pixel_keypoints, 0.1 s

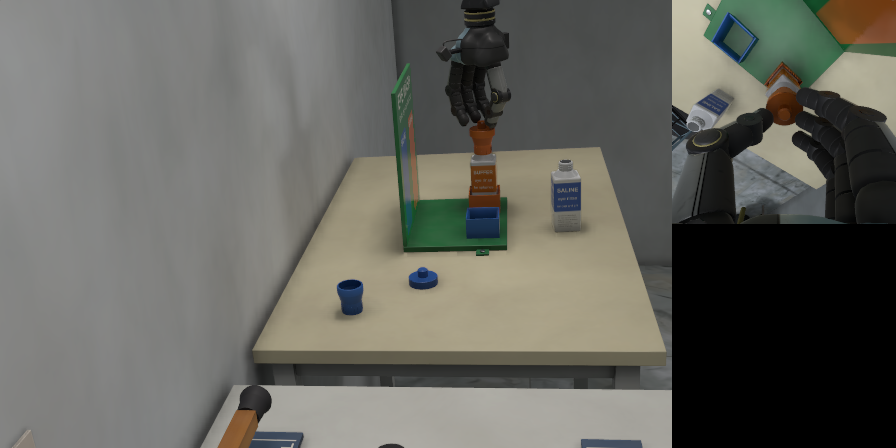R 293 -220 1736, 10 92 37, -47 -29 83, 26, tips 0 -25 176, 30 22 178, 0 24 178, -30 22 178. Base. Camera 1465, -10 -93 -36

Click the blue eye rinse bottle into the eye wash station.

R644231495656325491636317498t500491500i500509500m500508500r500509500 B500500500
